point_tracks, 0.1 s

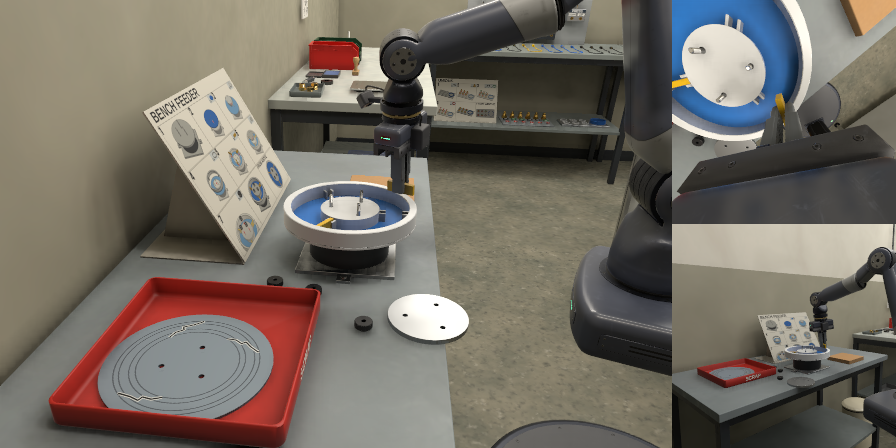R 113 -69 971, 5 86 51, 52 -45 72, 7. Camera 479, 1 -91 -42
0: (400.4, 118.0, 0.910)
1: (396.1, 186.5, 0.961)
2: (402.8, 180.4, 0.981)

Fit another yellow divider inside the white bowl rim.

0: (399.1, 125.2, 0.894)
1: (395.0, 193.1, 0.950)
2: (396.6, 187.6, 0.967)
